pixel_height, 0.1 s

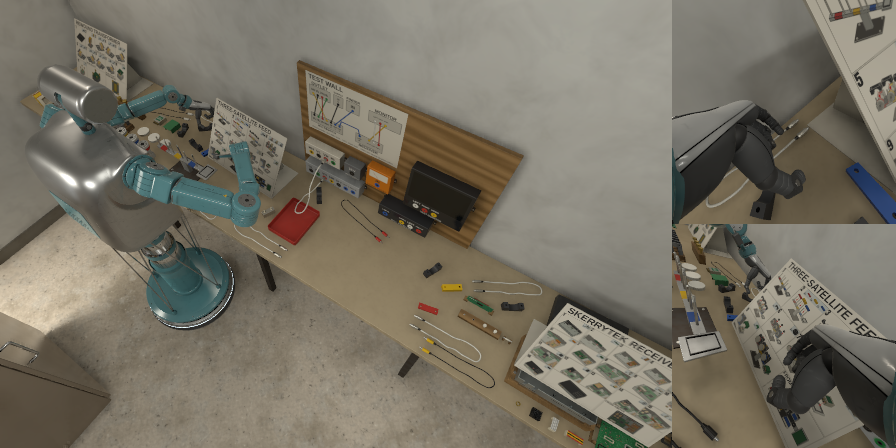R -413 1238 1094, -26 96 0, 2 0 100, 11, tips 18 29 107, 17 66 108, 7 43 74. L -613 1334 1436, 21 94 -27, -77 -1 -63, 43, tips 14 -7 120, 15 -87 121, 6 -43 74. Base. Camera 1418, 0 84 54, 100 -1 0

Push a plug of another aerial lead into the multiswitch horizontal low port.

R237162179500500500501t500500500i500500500m500501500 L217123058501493499501t501501501i500500500m500500500 B500500500
